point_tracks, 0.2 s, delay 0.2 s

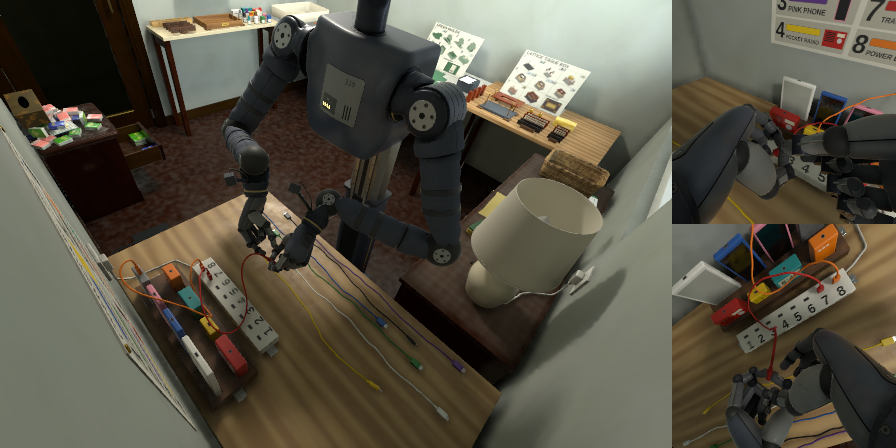R -177 60 822, 56 83 4, -76 50 41, 15, tips 15 26 124, 15 68 125, 7 44 75, -10 40 67, -22 39 60. L -173 102 830, -77 51 39, -4 -64 77, 0, tips 17 -39 106, 18 -59 107, 6 -45 63, -10 -43 56, -22 -42 51. Base. Camera 856, 12 -68 -72
0: (239.8, 207.8, 0.817)
1: (271.0, 243.2, 0.815)
2: (261.9, 249.5, 0.829)
3: (0.015, 0.026, 0.124)
4: (0.015, 0.068, 0.125)
5: (0.007, 0.044, 0.075)
6: (-0.010, 0.040, 0.067)
7: (-0.022, 0.039, 0.060)
10: (302.1, 239.3, 0.784)
11: (269.1, 259.3, 0.838)
12: (268.2, 264.9, 0.822)
13: (0.017, -0.039, 0.106)
14: (0.018, -0.059, 0.107)
15: (0.006, -0.045, 0.063)
16: (-0.010, -0.043, 0.056)
17: (-0.022, -0.042, 0.051)
base: (0.000, 0.000, 0.000)

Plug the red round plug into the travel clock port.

0: (236.5, 213.5, 0.816)
1: (267.5, 249.0, 0.813)
2: (258.6, 255.2, 0.827)
3: (0.015, 0.026, 0.123)
5: (0.006, 0.043, 0.074)
7: (-0.021, 0.038, 0.059)
10: (302.0, 239.1, 0.784)
11: (269.0, 259.1, 0.838)
12: (268.1, 264.7, 0.823)
13: (0.018, -0.044, 0.103)
14: (0.019, -0.054, 0.105)
15: (0.006, -0.044, 0.063)
17: (-0.022, -0.042, 0.050)
